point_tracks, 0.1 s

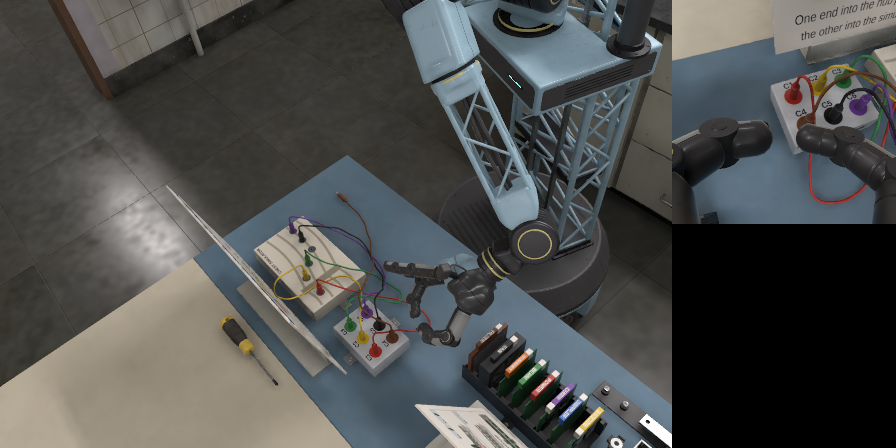R 154 188 1157, -67 61 42, -28 -73 62, 17, tips 0 -21 157, 30 122 159, 0 19 160, -30 125 157. Base. Camera 1157, -13 -63 -77
0: (463.1, 286.0, 1.107)
1: (419.1, 329.8, 1.146)
2: (412.1, 313.7, 1.169)
3: (0.000, -0.021, 0.157)
4: (0.030, 0.122, 0.159)
5: (0.000, 0.019, 0.160)
6: (-0.030, 0.125, 0.157)
base: (0.000, 0.000, 0.000)

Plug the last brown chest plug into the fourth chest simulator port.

0: (473.7, 270.9, 1.082)
1: (431.1, 318.0, 1.124)
2: (421.9, 301.6, 1.144)
3: (0.000, -0.021, 0.158)
4: (0.030, 0.126, 0.156)
6: (-0.030, 0.124, 0.157)
